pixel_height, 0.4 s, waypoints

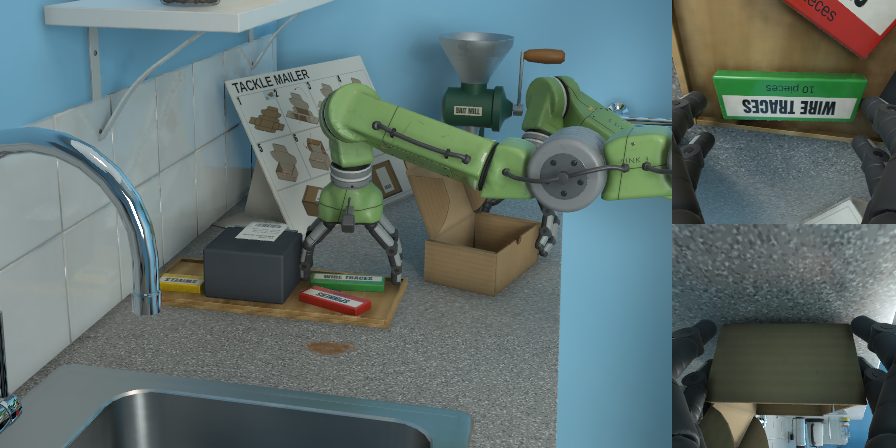R 289 498 1518, -33 83 -45, 83 3 -55, 104, tips 19 -60 147, 18 60 147, -18 63 146, -18 -63 146. L 30 505 1375, 2 98 21, -100 0 9, 120, tips 18 68 146, 18 -68 146, -18 -68 146, -18 68 146. Base. Camera 532, 0 30 95, 100 -1 0

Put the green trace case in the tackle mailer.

R506236034500500500501i500500500m500477502r500521501 L350270023500500500498t500497500i500503500m500502500r500497500 B500500500
